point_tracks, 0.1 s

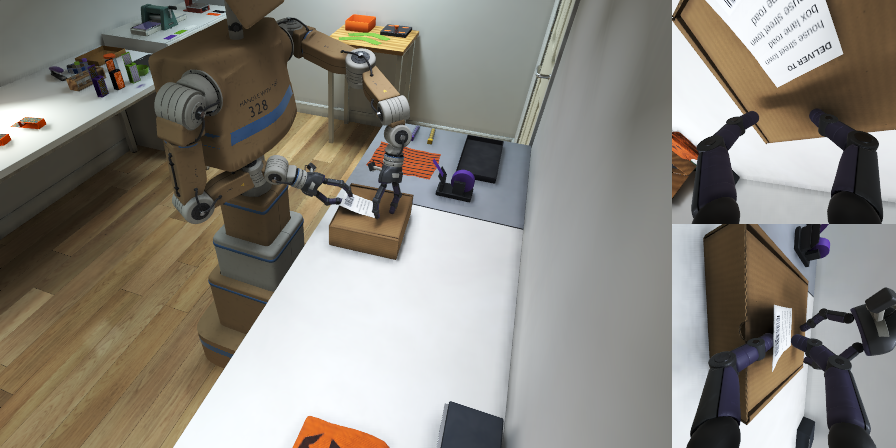R 31 -85 1387, 88 32 35, 47 -56 -68, 17, tips 0 -18 146, 0 16 147. L 150 -37 1347, -11 93 35, 66 -20 73, 60, tips 0 38 146, 0 -38 147. Base. Camera 947, 0 -76 -64
0: (310.5, 182.7, 1.345)
1: (342.0, 199.7, 1.400)
2: (347.8, 192.5, 1.374)
3: (0.000, -0.018, 0.146)
4: (0.000, 0.016, 0.147)
10: (390.3, 172.9, 1.305)
11: (391.4, 208.6, 1.376)
12: (376.3, 213.2, 1.318)
13: (0.000, 0.038, 0.146)
14: (0.000, -0.038, 0.147)
base: (0.000, 0.000, 0.000)

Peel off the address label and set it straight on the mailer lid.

0: (310.6, 182.8, 1.345)
1: (342.1, 199.8, 1.399)
2: (347.9, 192.6, 1.374)
3: (0.000, -0.017, 0.146)
10: (390.5, 173.4, 1.307)
11: (392.1, 209.0, 1.380)
12: (376.0, 213.8, 1.318)
13: (0.000, 0.044, 0.146)
